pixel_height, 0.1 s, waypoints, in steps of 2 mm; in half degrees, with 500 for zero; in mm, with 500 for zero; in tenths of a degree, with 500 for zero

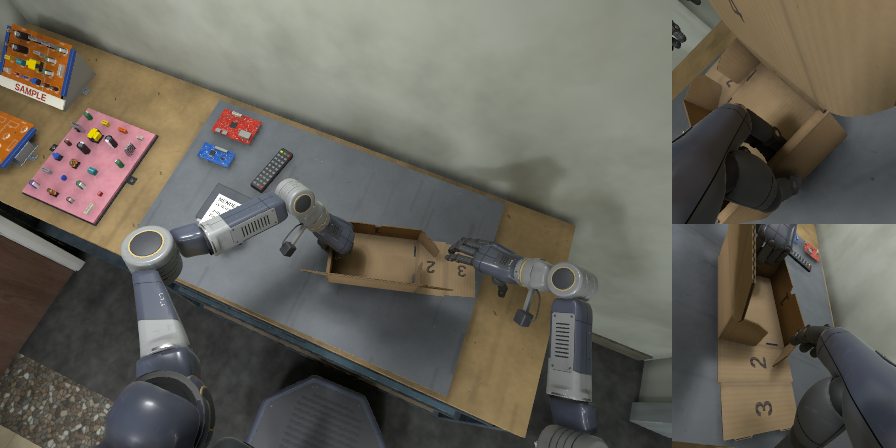R 325 967 269, -7 100 5, -78 -9 61, 96, tips 15 -25 116, 22 118 117, 4 119 117, -12 120 114, -28 115 94. L -4 1036 349, -9 100 4, -93 -9 37, 5, tips 16 -33 124, 24 -54 126, 6 -51 123, -10 -41 64, -21 -39 57. Base. Camera 1949, 0 93 38, 100 0 0

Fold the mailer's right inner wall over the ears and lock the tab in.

Rt499500499i500500500m499500500r500500500l500501499 L328249456499506501495t502475490i496517493m500507496r500500497l501499498 B500500500
